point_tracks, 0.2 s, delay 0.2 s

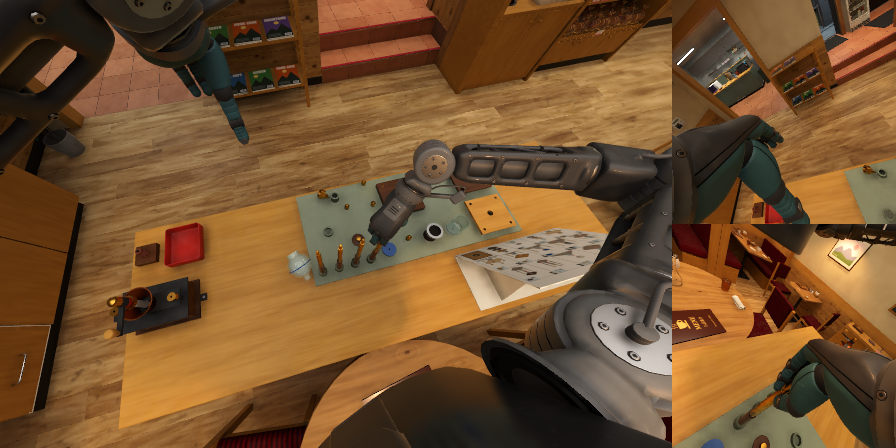R 125 34 580, 1 39 92, -70 66 -27, 4, tips 15 36 124, 24 55 125, 6 56 125, -10 40 63. L -158 -167 324, 0 39 92, 52 79 -33, 96, tips 15 12 123, 21 -106 124, 4 -106 125, -13 -107 122. Head -31 67. Camera 797, 0 -39 -92
0: (394.3, 216.7, 0.469)
1: (386.4, 232.9, 0.583)
2: (380.3, 239.2, 0.577)
3: (0.015, 0.036, 0.124)
4: (0.024, 0.055, 0.125)
5: (0.006, 0.056, 0.125)
6: (-0.010, 0.040, 0.063)
10: (168.6, -2.1, 0.213)
11: (240.5, 133.5, 0.304)
12: (212.1, 83.8, 0.343)
13: (0.015, 0.012, 0.123)
14: (0.021, -0.106, 0.124)
15: (0.004, -0.106, 0.125)
16: (-0.013, -0.107, 0.122)
head: (-0.541, 1.171)

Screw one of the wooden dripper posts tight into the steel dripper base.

0: (399.5, 207.4, 0.435)
1: (389.4, 227.1, 0.548)
2: (384.2, 232.5, 0.543)
3: (0.015, 0.044, 0.122)
4: (0.022, 0.050, 0.124)
5: (0.006, 0.051, 0.123)
6: (-0.010, 0.040, 0.060)
